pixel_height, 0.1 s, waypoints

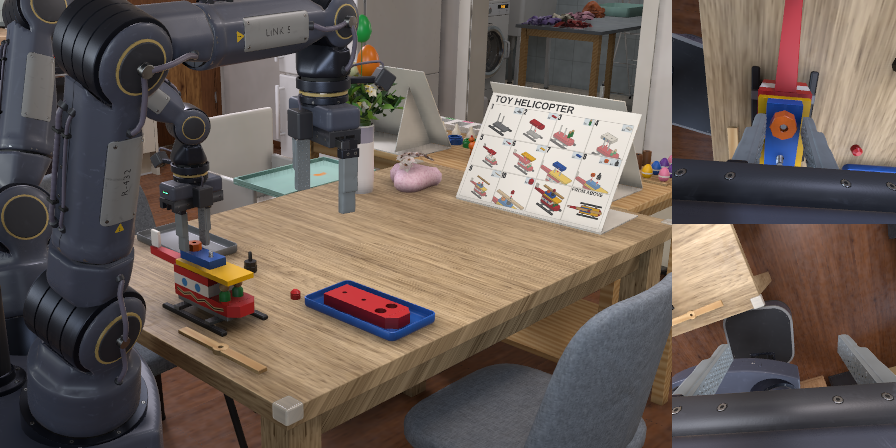R -17 335 1125, 0 100 0, 50 0 -87, 110. L -266 562 1560, 0 100 0, 71 0 71, 36. Base. Camera 693, 0 32 95, 100 0 0

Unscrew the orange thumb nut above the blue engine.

R323191358500500500500 L193241130500611500500 B500501500
